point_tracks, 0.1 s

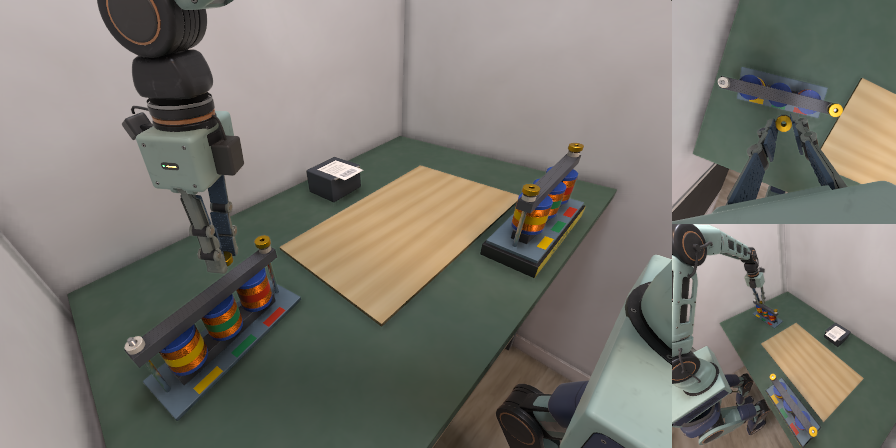R -162 38 450, -1 81 58, 14 -58 80, 26. Base. Camera 1276, -9 -82 -57
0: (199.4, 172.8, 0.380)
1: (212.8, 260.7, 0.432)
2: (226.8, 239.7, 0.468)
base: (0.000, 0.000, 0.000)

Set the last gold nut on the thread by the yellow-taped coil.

0: (150.5, 183.7, 0.353)
1: (173.6, 273.8, 0.408)
2: (186.7, 255.2, 0.437)
